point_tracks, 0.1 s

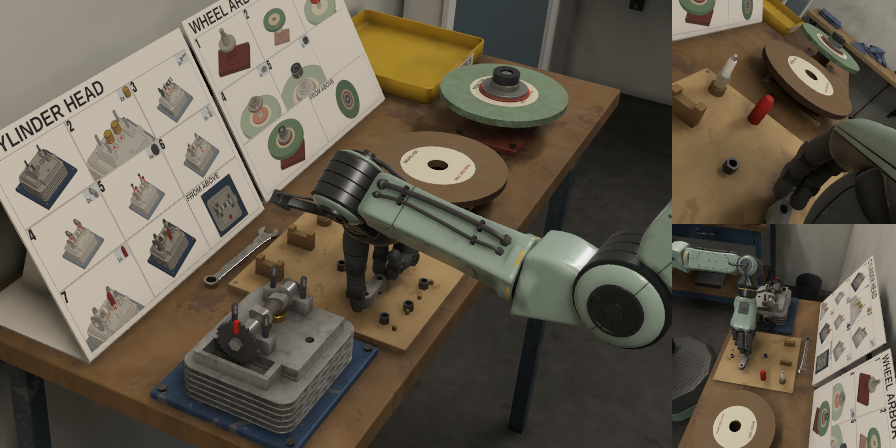R 50 78 1512, -3 82 58, 47 -50 73, 64, tips 19 15 149, 31 98 150, 9 98 150, -13 48 79. Camera 918, 5 -84 -55
0: (376.2, 207.9, 1.443)
1: (357.5, 298.0, 1.482)
2: (385.3, 264.8, 1.543)
3: (0.019, 0.015, 0.149)
4: (0.031, 0.098, 0.150)
5: (0.009, 0.098, 0.150)
6: (-0.013, 0.048, 0.079)

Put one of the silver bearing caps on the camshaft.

0: (376.0, 211.2, 1.446)
1: (357.2, 301.0, 1.485)
2: (384.9, 267.8, 1.545)
4: (0.031, 0.097, 0.150)
